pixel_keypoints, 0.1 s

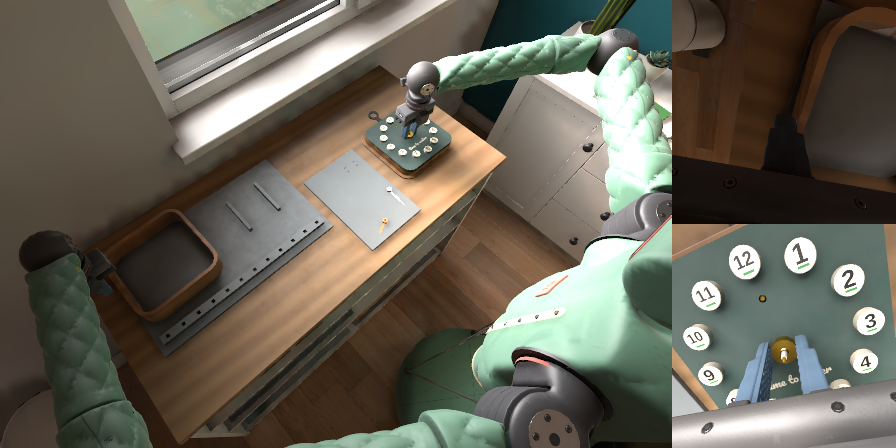R 231 -289 1211, -2 48 88, 83 -48 28, 24. L -544 156 905, -1 48 88, 71 -61 34, 0. Base. Camera 968, 1 -48 -88

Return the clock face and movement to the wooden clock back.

R579322503569366506574362500 L241568500 B500500500
